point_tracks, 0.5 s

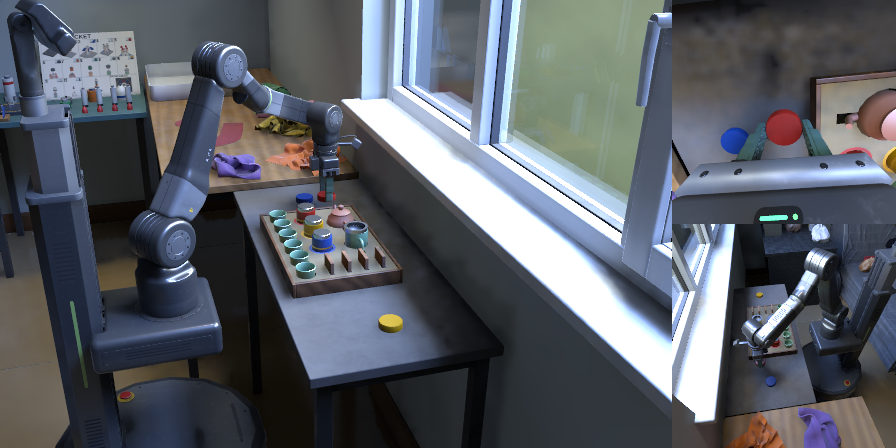R -28 -88 2068, 0 91 42, 27 40 -88, 51. Base. Camera 1584, 0 -91 -42
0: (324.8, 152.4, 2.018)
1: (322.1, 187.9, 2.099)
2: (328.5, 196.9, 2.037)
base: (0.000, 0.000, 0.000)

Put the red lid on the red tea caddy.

0: (310.8, 145.0, 1.910)
1: (308.7, 183.4, 1.987)
2: (314.2, 191.4, 1.934)
